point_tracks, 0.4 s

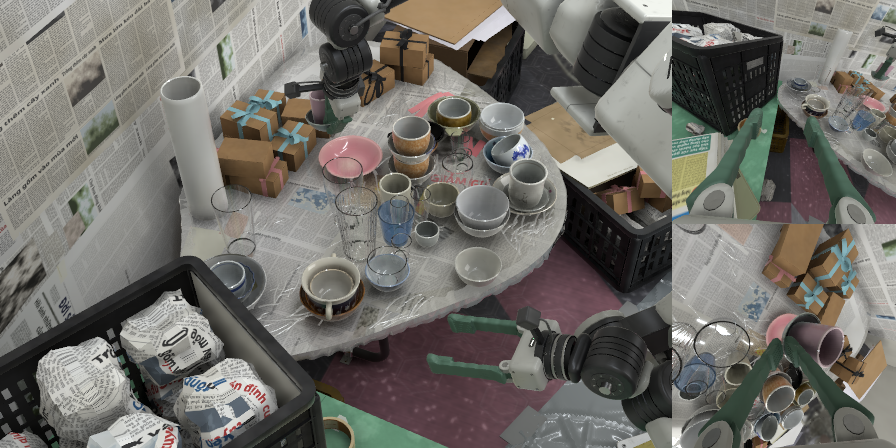R -5 -202 1761, -9 36 93, -34 -89 31, 4. L 170 180 1315, -81 -2 58, 46 -65 61, 67. Camera 1300, -6 -71 -71
0: (338.0, 93.0, 1.649)
1: (334.5, 127.8, 1.757)
2: (330.4, 117.7, 1.764)
10: (522.8, 351.4, 1.246)
11: (458.7, 321.8, 1.342)
12: (436.9, 364.1, 1.289)

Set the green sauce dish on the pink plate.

0: (358.6, 93.7, 1.721)
1: (352.0, 126.8, 1.828)
2: (348.0, 118.9, 1.834)
10: (522.8, 351.6, 1.245)
11: (458.7, 322.1, 1.341)
12: (436.9, 364.5, 1.288)
